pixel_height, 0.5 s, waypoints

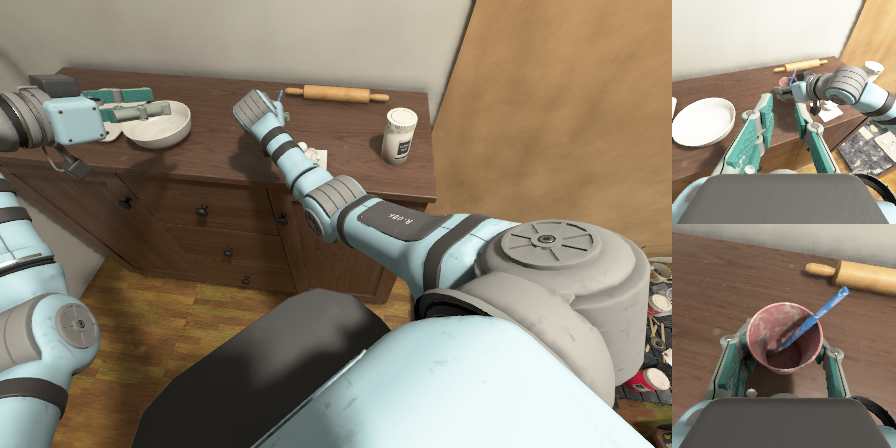R -168 456 641, -10 61 78, 99 0 13, 61. L -303 280 427, 45 40 80, 88 -5 -47, 28. Camera 496, 0 82 57, 100 0 0

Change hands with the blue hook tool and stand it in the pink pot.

R269118040500500500527 L149105216
